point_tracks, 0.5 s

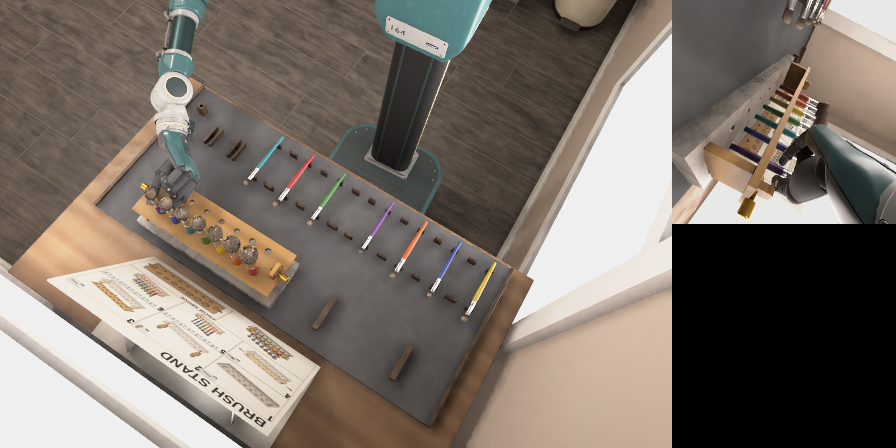R -348 -41 1039, -55 83 -11, 84 53 -16, 6, tips 15 32 125, 16 63 125, 7 44 66, -10 41 59, -21 41 53. Base. Camera 1083, 6 -38 -92
0: (193.1, 152.2, 1.052)
1: (152.8, 198.6, 1.041)
2: (163.3, 205.6, 1.037)
3: (0.015, 0.032, 0.125)
4: (0.016, 0.063, 0.125)
5: (0.007, 0.044, 0.066)
6: (-0.010, 0.041, 0.059)
7: (-0.021, 0.041, 0.053)
base: (0.000, 0.000, 0.000)

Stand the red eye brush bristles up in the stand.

0: (199.4, 142.6, 1.054)
1: (158.8, 188.4, 1.043)
2: (170.4, 196.1, 1.039)
3: (0.015, 0.030, 0.125)
4: (0.015, 0.063, 0.125)
5: (0.007, 0.044, 0.070)
6: (-0.010, 0.040, 0.064)
7: (-0.022, 0.040, 0.058)
